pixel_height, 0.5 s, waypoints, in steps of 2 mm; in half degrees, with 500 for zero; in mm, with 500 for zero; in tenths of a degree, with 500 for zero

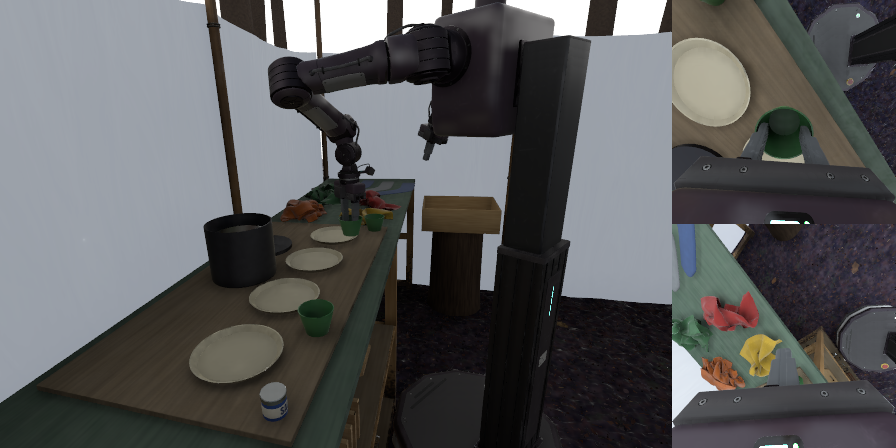R 355 202 1465, -20 95 23, 62 31 -72, 0. L 31 338 1105, 0 100 0, 53 1 -85, 44. Base. Camera 1266, -1 30 95, 100 4 0

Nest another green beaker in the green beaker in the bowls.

R425156533500500500500 L316206492500472500503 B500500500
